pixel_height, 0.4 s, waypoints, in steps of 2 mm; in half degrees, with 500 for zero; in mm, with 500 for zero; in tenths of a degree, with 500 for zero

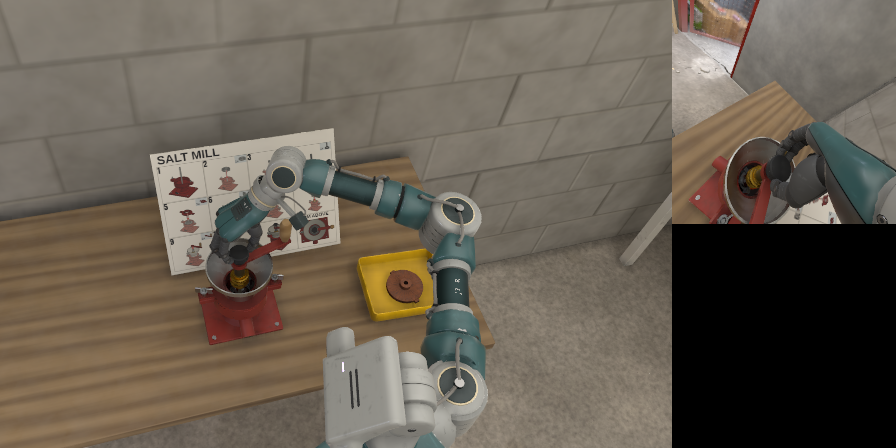R -84 1147 769, 0 100 0, -90 0 -44, 31, tips 13 23 124, 24 68 125, 6 68 125, -9 40 59, -21 40 54. Base. Camera 2153, 8 80 60, 100 -10 0

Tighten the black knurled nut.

R238251503500585500485t504525493i498487496m500486495r499501498l500502497 B500500499
